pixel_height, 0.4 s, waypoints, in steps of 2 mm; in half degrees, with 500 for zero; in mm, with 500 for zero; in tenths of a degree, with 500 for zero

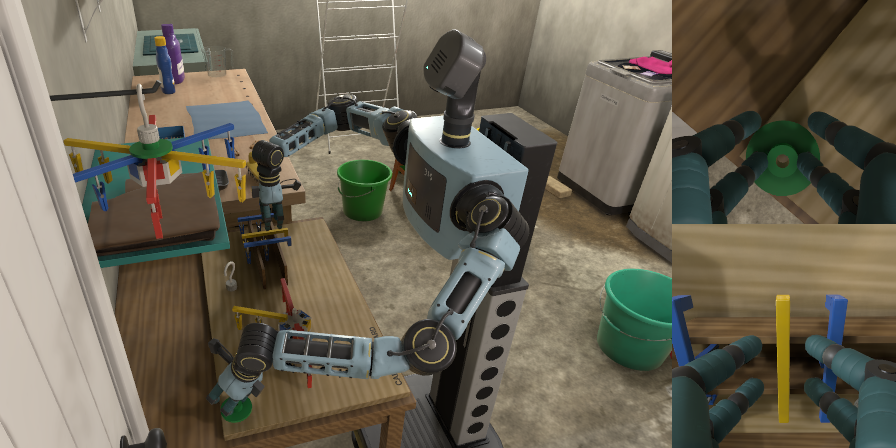R -181 835 1298, 0 100 0, 28 0 -96, 31, tips 19 -23 131, 19 23 131, -19 24 131, -19 -24 131. L -208 892 705, -34 91 23, 57 0 82, 33, tips 19 25 131, 19 -24 131, -19 -20 133, -19 18 133. Base. Camera 1750, 1 54 84, 100 -1 0

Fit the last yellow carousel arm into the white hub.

R271229442500501500485t500508500i500492500m500494500r500505500 L230396429501501501500t500500500i500500500m500508498r500492497 B500500500
